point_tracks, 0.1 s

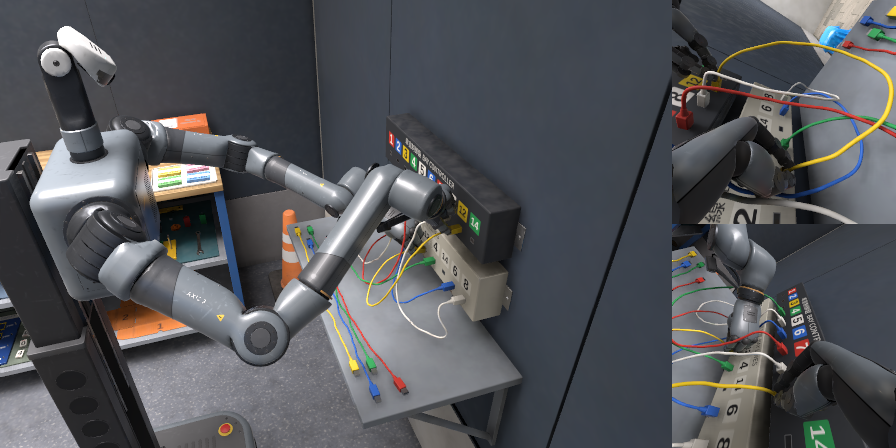R 231 6 1043, 52 62 58, 5 -70 71, 0, tips 16 40 123, 24 53 125, 6 44 69, -13 41 60. L 195 65 1253, 51 63 58, -57 -26 78, 0, tips 16 -34 124, 24 -50 124, 6 -45 64, -14 -42 57. Base. Camera 870, -4 -83 -55
0: (420.4, 188.0, 0.973)
1: (444.8, 229.0, 1.036)
2: (443.8, 222.3, 1.050)
3: (0.016, 0.040, 0.123)
4: (0.024, 0.053, 0.125)
5: (0.006, 0.044, 0.069)
6: (-0.013, 0.041, 0.060)
10: (390.9, 218.4, 1.183)
11: (409.1, 247.4, 1.261)
12: (414.5, 249.8, 1.245)
13: (0.016, -0.034, 0.124)
14: (0.024, -0.050, 0.124)
15: (0.006, -0.045, 0.064)
16: (-0.014, -0.042, 0.057)
base: (0.000, 0.000, 0.000)

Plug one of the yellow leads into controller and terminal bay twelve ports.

0: (422.6, 186.4, 0.974)
1: (447.0, 227.5, 1.036)
2: (445.9, 220.9, 1.050)
3: (0.018, 0.047, 0.121)
4: (0.023, 0.046, 0.123)
5: (0.006, 0.043, 0.069)
10: (396.8, 217.4, 1.188)
11: (414.6, 246.2, 1.266)
12: (420.0, 248.6, 1.250)
13: (0.019, -0.050, 0.119)
14: (0.023, -0.038, 0.119)
16: (-0.013, -0.042, 0.057)
base: (-0.001, 0.000, -0.001)
